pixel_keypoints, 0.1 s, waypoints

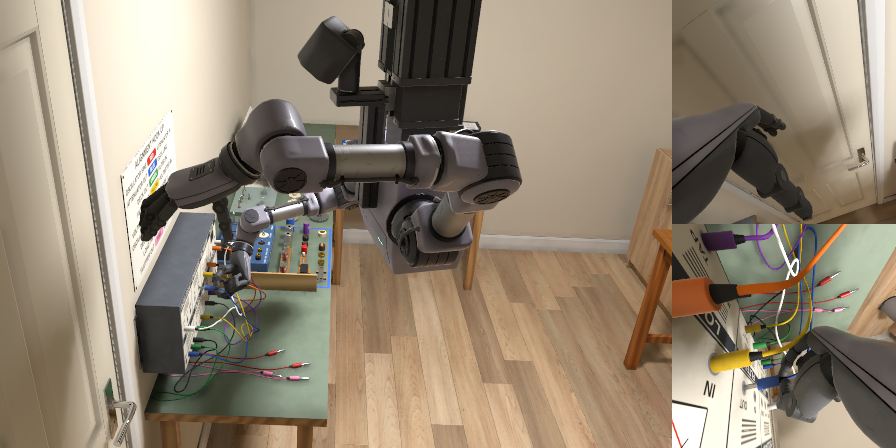R -346 191 1895, -59 42 -70, 41 89 19, 0, tips 13 39 108, 21 53 110, 5 44 63, -12 43 56, -28 40 51. L -224 7 1006, -21 79 57, 98 14 17, 96, tips 15 12 123, 26 -105 124, 5 -106 125, -16 -106 122, -40 -102 103. Base. Camera 2103, 4 -88 -47

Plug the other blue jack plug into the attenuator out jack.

R407568500377592499380601499t504511494i499487491m500500500r500500500l500500500 L359406500391511500315497499 B500500500
